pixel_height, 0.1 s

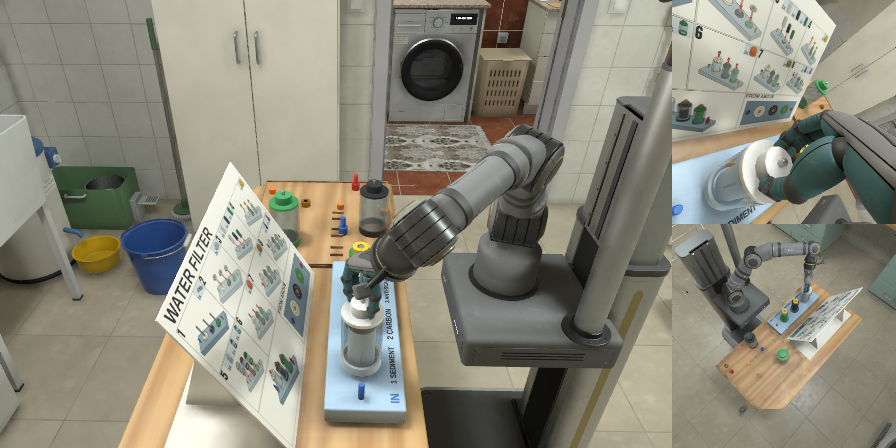R 40 516 574, 1 100 1, -48 0 88, 31, tips 13 18 104, 20 62 105, 5 62 105. Base. Camera 684, 0 55 84, 100 0 0

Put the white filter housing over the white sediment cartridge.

R362302167500481501502t500498500i500501500m500501500 B500500500
